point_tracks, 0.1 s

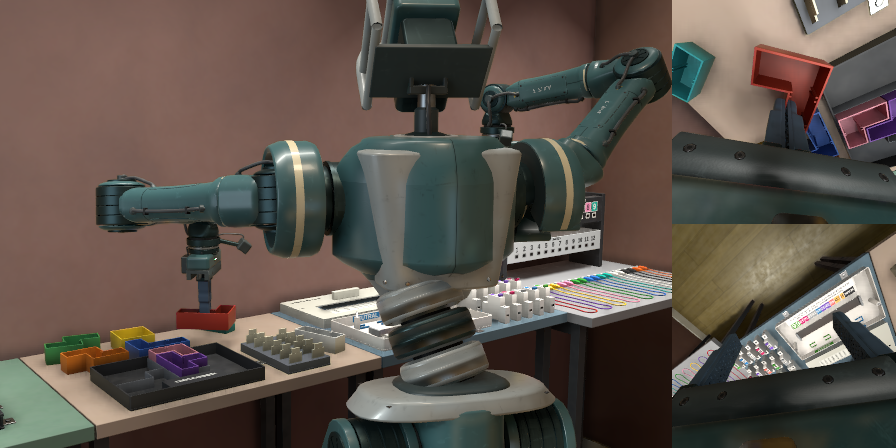R 335 -52 1702, 0 99 15, -97 3 -24, 110. L -275 178 1702, 0 99 15, -9 15 -98, 1. Base. Camera 516, 0 -99 -15
0: (495.8, 141.0, 1.684)
1: (522.3, 197.5, 1.717)
2: (465.2, 199.0, 1.686)
10: (202.9, 251.5, 1.684)
11: (203.1, 308.8, 1.692)
12: (205.5, 306.3, 1.712)
base: (0.000, 0.000, 0.000)

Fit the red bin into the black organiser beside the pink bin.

0: (495.9, 140.8, 1.684)
1: (522.3, 197.3, 1.717)
2: (465.2, 198.9, 1.686)
10: (192.2, 253.7, 1.654)
11: (190.9, 311.8, 1.663)
12: (196.7, 309.6, 1.681)
